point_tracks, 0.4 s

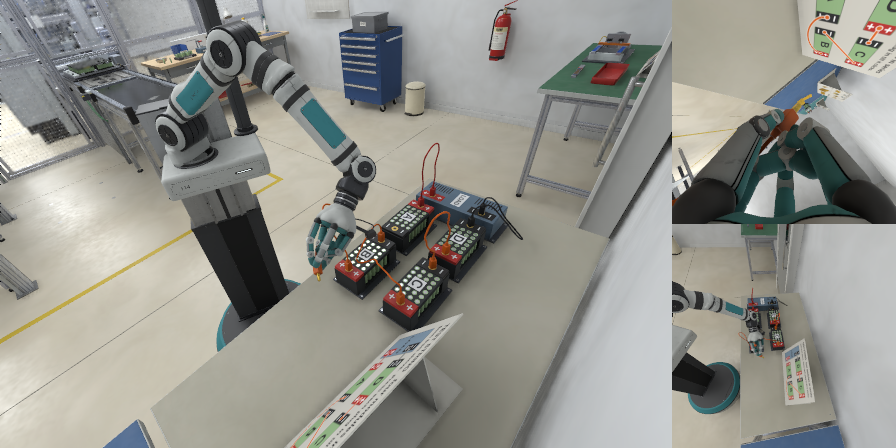R -41 93 777, -40 91 -11, -53 -32 -78, 13, tips 0 -14 152, -14 5 113, 5 14 149, -6 13 148, 21 7 89. Base. Camera 805, -12 -76 -64
0: (337.8, 216.7, 0.790)
1: (322.3, 262.2, 0.790)
2: (314.7, 259.1, 0.764)
3: (0.000, -0.014, 0.152)
4: (-0.014, 0.005, 0.113)
5: (0.005, 0.014, 0.149)
6: (-0.006, 0.013, 0.148)
7: (0.021, 0.007, 0.089)
base: (0.000, 0.000, 0.000)

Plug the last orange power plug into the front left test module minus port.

0: (344.1, 177.8, 0.864)
1: (333.1, 219.7, 0.850)
2: (333.8, 218.3, 0.831)
3: (0.000, 0.020, 0.129)
4: (-0.019, 0.007, 0.104)
5: (-0.005, -0.005, 0.137)
6: (0.002, -0.006, 0.136)
7: (0.020, 0.007, 0.094)
